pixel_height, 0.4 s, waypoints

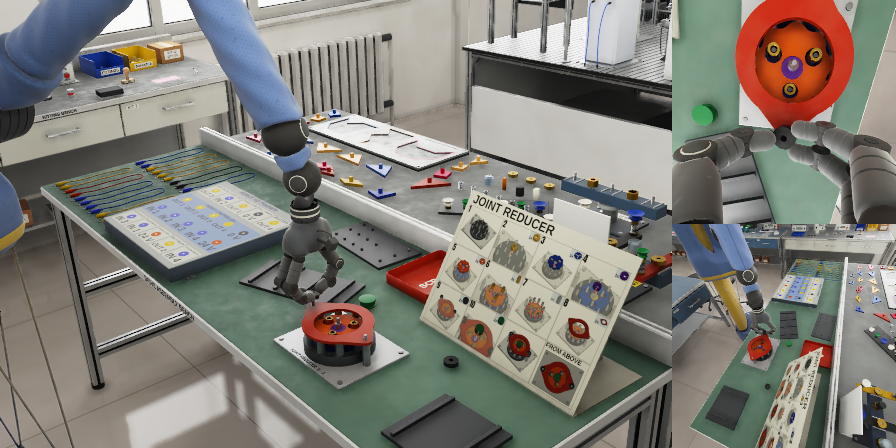R -94 814 1443, 1 100 0, -76 1 -65, 16, tips 0 -22 159, 15 17 160, -15 17 160. Base. Camera 905, -2 41 91, 100 6 0

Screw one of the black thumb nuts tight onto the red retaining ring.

R312294089500406500485t500506497i500496499m500496499 B500500500
